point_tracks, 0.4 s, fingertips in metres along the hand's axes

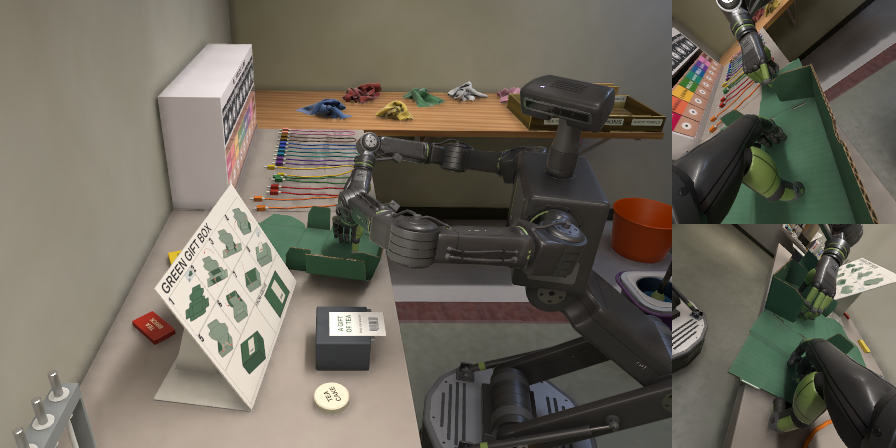R 78 -32 1719, -5 91 42, -27 39 -88, 32, tips 15 14 107, 16 78 107, 6 44 74, -10 40 66, -21 39 60. L 45 65 1507, -3 87 49, 7 49 -87, 69, tips 16 -4 124, 21 -87 125, 4 -89 125, -13 -89 121, -27 -91 108. Base. Camera 804, 2 -87 -49
0: (362.4, 176.7, 1.669)
1: (361.6, 209.7, 1.742)
2: (357.9, 215.8, 1.697)
3 thumb: (0.015, 0.014, 0.107)
4 index: (0.016, 0.078, 0.107)
5 middle: (0.006, 0.044, 0.074)
6 ring: (-0.010, 0.040, 0.066)
7 little: (-0.021, 0.039, 0.060)
10: (353.3, 207.9, 1.448)
11: (353.1, 255.1, 1.468)
12: (349.9, 238.1, 1.546)
13 thumb: (0.016, -0.004, 0.124)
14 index: (0.021, -0.087, 0.125)
15 middle: (0.004, -0.089, 0.125)
16 ring: (-0.013, -0.089, 0.121)
17 little: (-0.027, -0.091, 0.108)
base: (0.000, 0.000, 0.000)

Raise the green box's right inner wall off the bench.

0: (361.7, 178.2, 1.665)
1: (361.1, 211.5, 1.736)
2: (357.6, 217.3, 1.692)
3 thumb: (0.017, 0.016, 0.107)
5 middle: (0.006, 0.044, 0.075)
6 ring: (-0.010, 0.040, 0.065)
7 little: (-0.021, 0.039, 0.059)
10: (353.2, 211.8, 1.454)
11: (353.2, 258.9, 1.472)
12: (350.1, 242.2, 1.550)
13 thumb: (0.015, -0.006, 0.124)
14 index: (0.021, -0.088, 0.126)
16 ring: (-0.012, -0.090, 0.121)
